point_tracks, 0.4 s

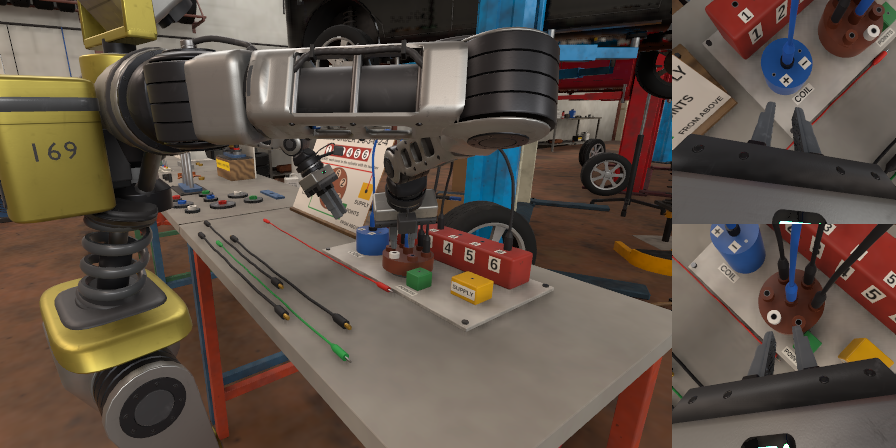R 134 34 774, 10 65 76, 100 -7 -6, 24. L 9 -31 987, 54 84 10, -37 34 -86, 24. Base. Camera 355, -1 -96 -28
0: (403.7, 198.7, 0.683)
1: (390.5, 240.7, 0.776)
2: (412.3, 239.2, 0.773)
10: (313.0, 171.4, 0.974)
11: (335.3, 213.7, 0.968)
12: (341.4, 208.3, 1.006)
base: (0.000, 0.000, 0.000)

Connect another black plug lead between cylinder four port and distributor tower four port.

0: (372.7, 197.1, 0.684)
1: (367.9, 258.9, 0.727)
2: (391.3, 253.4, 0.733)
10: (288.5, 170.9, 0.974)
11: (292.0, 218.0, 1.000)
12: (303.1, 211.6, 1.034)
